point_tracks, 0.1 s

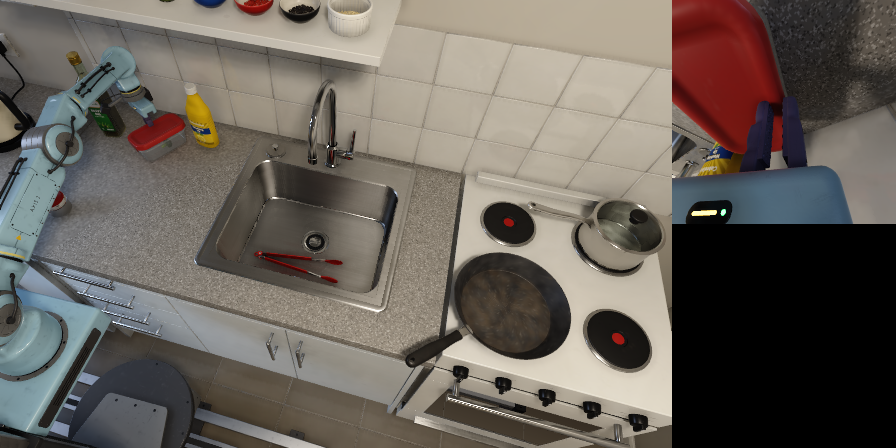R -599 -329 1325, 8 63 77, -69 -52 50, 11. Base. Camera 1918, 1 -56 -83
0: (128.8, 86.0, 1.232)
1: (148.6, 121.4, 1.317)
2: (144.1, 117.6, 1.332)
base: (0.000, 0.000, 0.000)

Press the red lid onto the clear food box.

0: (129.9, 86.4, 1.233)
1: (148.4, 121.1, 1.320)
2: (145.4, 118.6, 1.330)
